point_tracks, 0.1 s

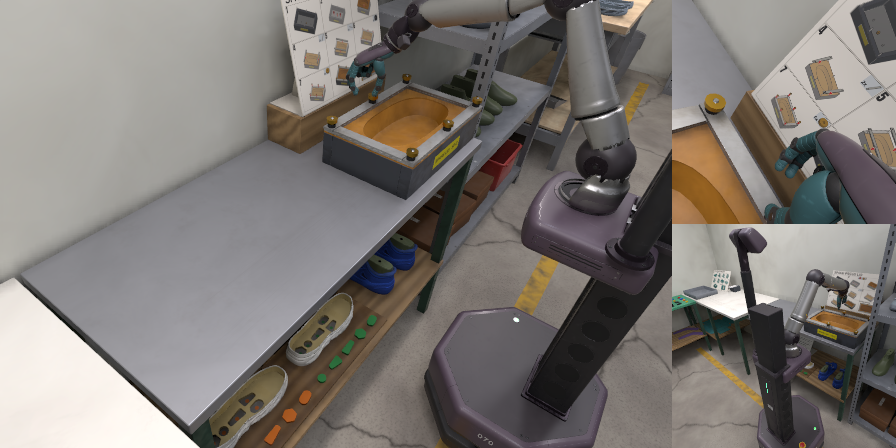R 81 -372 1275, -7 77 64, -98 -16 9, 37, tips 15 21 125, 24 73 125, 6 73 125, -10 41 66, -22 40 59. Base. Camera 1509, 7 -77 -64
0: (369.1, 45.9, 1.198)
1: (374.3, 90.9, 1.272)
2: (354.1, 88.2, 1.277)
3: (0.015, 0.021, 0.125)
4: (0.024, 0.073, 0.125)
5: (0.006, 0.073, 0.125)
6: (-0.010, 0.041, 0.066)
7: (-0.022, 0.040, 0.059)
base: (0.000, 0.000, 0.000)

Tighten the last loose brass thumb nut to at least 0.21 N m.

0: (375.3, 45.1, 1.221)
1: (379.9, 88.6, 1.299)
2: (360.1, 87.6, 1.296)
6: (-0.010, 0.040, 0.065)
7: (-0.021, 0.040, 0.059)
